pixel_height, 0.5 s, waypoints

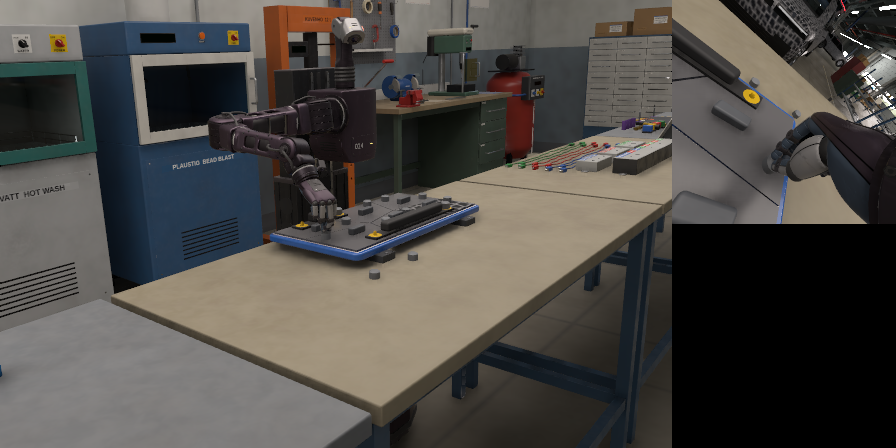R -37 399 1449, 1 100 -1, 63 -2 -77, 0, tips 12 32 105, 19 42 105, 5 40 104, -8 34 54, -18 33 48. Base. Camera 468, -1 26 97, 100 3 0

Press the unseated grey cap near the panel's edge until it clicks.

R327220089502502501522t501486500i502517501m501519501r500500501l500500501 B500500500
